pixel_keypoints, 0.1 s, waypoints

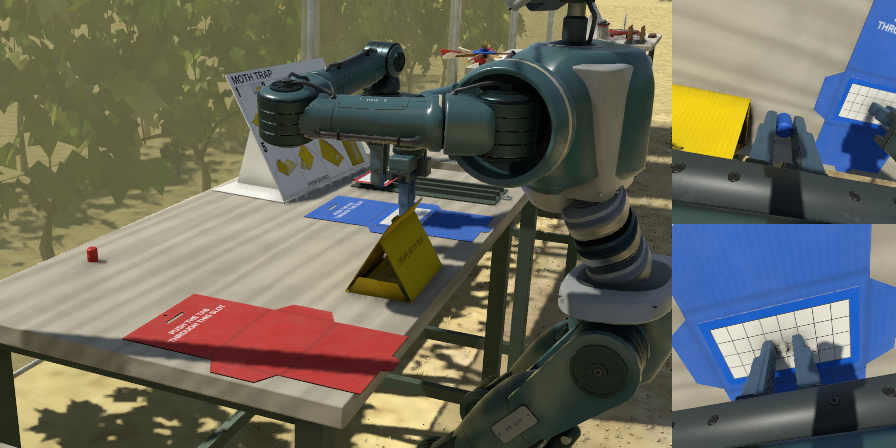R 145 -29 1706, -1 95 30, 39 -27 88, 20. L 78 -87 1505, -2 95 30, 40 -27 88, 17. Base. Camera 503, 2 -95 -30

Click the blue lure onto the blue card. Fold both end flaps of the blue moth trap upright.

R571393500566481500572474500 L544330500543425495540429505 B500500500
